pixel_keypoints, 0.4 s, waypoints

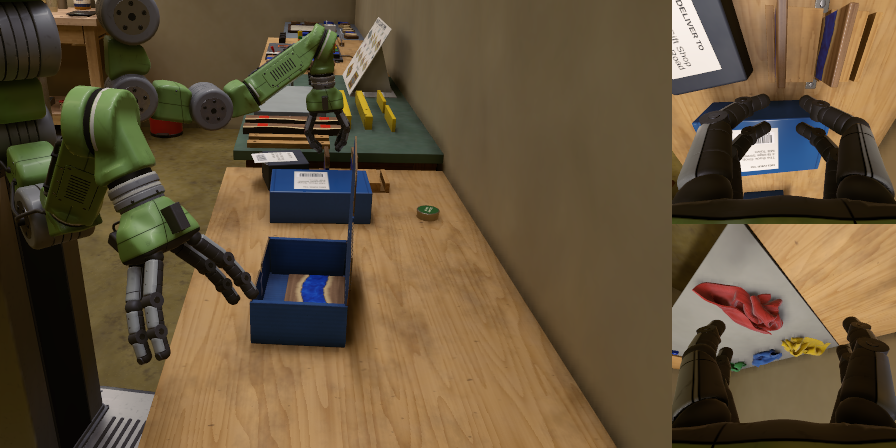R -162 112 719, 42 90 11, 53 -34 78, 126, tips 18 -74 147, 18 74 147, -18 74 147, -18 -74 147. L -20 -202 1556, 8 91 41, 100 -9 2, 32, tips 18 24 146, 18 -24 146, -18 -24 146, -18 23 146. Base. Camera 603, 4 -91 -42

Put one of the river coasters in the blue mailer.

R318502501317684501404599501t500500500i500499500m500499500r500501500 L492306538501373539479372537t500500500i500500500m500500500r500500500 B500499500
